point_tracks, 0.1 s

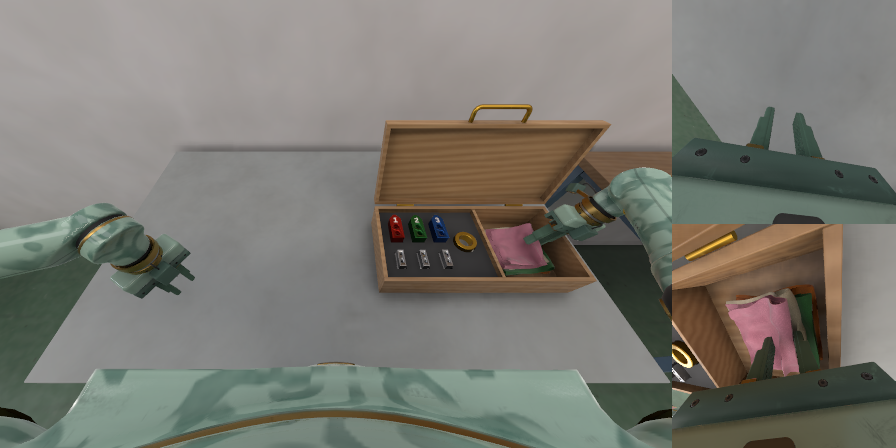R 552 46 622, -32 55 77, 95 17 27, 28. L -353 134 512, 0 58 82, 50 -71 50, 27. Base. Head 0 54. Camera 592, 0 -58 -81
0: (584.9, 214.5, 0.529)
1: (527.7, 238.1, 0.615)
2: (539.8, 240.7, 0.628)
10: (143.9, 258.1, 0.415)
11: (189.1, 273.2, 0.524)
12: (171.5, 290.6, 0.501)
base: (0.000, 0.000, 0.000)
head: (0.001, 0.950)

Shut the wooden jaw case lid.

0: (585.9, 213.6, 0.527)
1: (528.5, 237.5, 0.614)
2: (540.9, 240.1, 0.626)
10: (143.7, 258.1, 0.414)
11: (189.0, 273.2, 0.524)
12: (171.5, 290.6, 0.501)
head: (0.000, 0.950)
